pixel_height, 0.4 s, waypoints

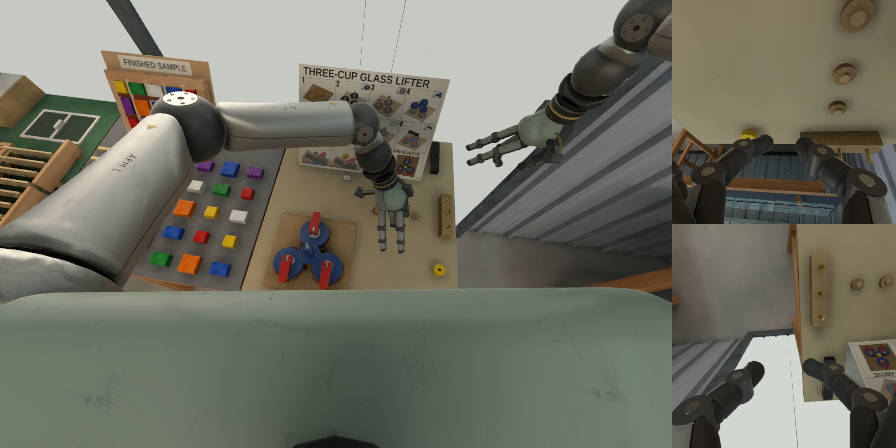R 425 494 394, 0 100 1, -99 0 17, 35, tips 0 -27 145, 23 102 129, 0 25 146, -23 103 129. L 182 620 306, 45 86 -22, 37 4 93, 20, tips 0 20 145, 23 -102 129, 0 -17 147, -23 -100 132. Base. Camera 722, 0 91 42, 100 0 0

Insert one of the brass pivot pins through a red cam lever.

R511162228500500500501t500501500i500500500m500500500r500500500 L436218103501440475501t500501500i500500501m500499500r500497497 B500500500
